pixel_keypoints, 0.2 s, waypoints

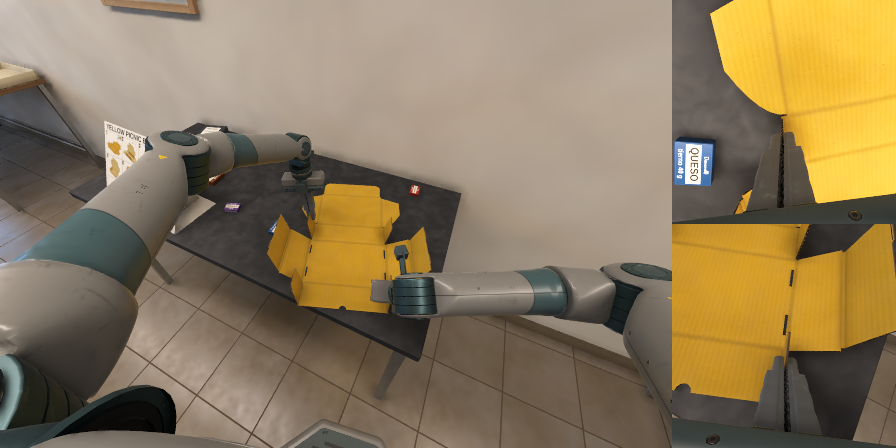R 149 182 718, 4 22 98, 100 7 -6, 2. L -86 -30 927, 11 74 66, 99 -1 -15, 2. Base. Head 15 46. Camera 709, 0 -69 -72

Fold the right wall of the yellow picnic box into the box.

R560532596550574534555575535 L466471411475492459472492457 B500500500 E499500
